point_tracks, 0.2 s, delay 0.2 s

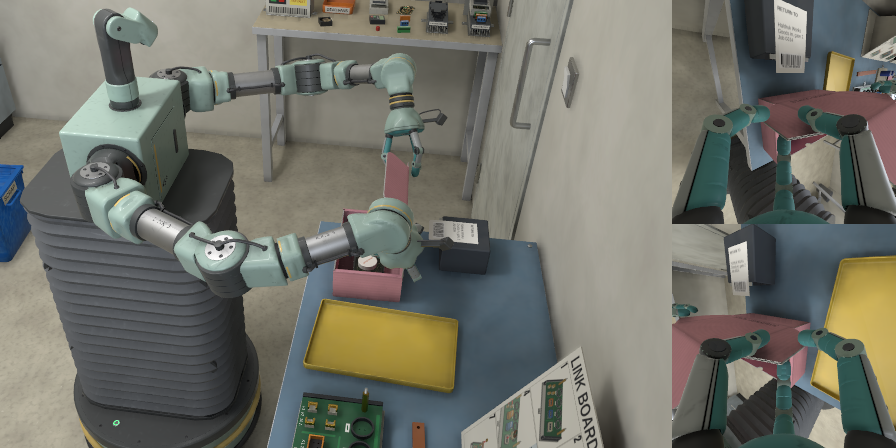R 141 67 1346, 23 27 94, -54 83 -11, 38, tips 0 -27 147, 23 14 146, -23 13 146. L 175 -126 1593, 11 99 2, 41 -3 -91, 38, tips 0 27 147, 24 -14 146, -23 -13 147. Base. Camera 1055, 3 -78 -62
0: (396.5, 241.6, 1.233)
1: (412.4, 244.2, 1.349)
2: (397.2, 268.1, 1.342)
3: (0.000, -0.027, 0.147)
4: (0.023, 0.014, 0.146)
5: (-0.023, 0.013, 0.146)
10: (402.7, 120.3, 1.591)
11: (414.2, 169.0, 1.566)
12: (401.9, 171.4, 1.619)
13: (0.000, 0.027, 0.147)
14: (0.024, -0.014, 0.146)
15: (-0.023, -0.013, 0.147)
base: (0.000, 0.000, 0.000)

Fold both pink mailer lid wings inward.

0: (396.5, 241.6, 1.234)
1: (411.3, 245.9, 1.349)
2: (398.4, 266.3, 1.343)
3: (0.000, -0.022, 0.146)
4: (0.020, 0.012, 0.146)
5: (-0.020, 0.012, 0.146)
10: (402.8, 120.2, 1.591)
11: (413.1, 169.1, 1.571)
12: (403.0, 171.1, 1.615)
13: (0.000, 0.021, 0.147)
14: (0.020, -0.012, 0.146)
15: (-0.019, -0.011, 0.147)
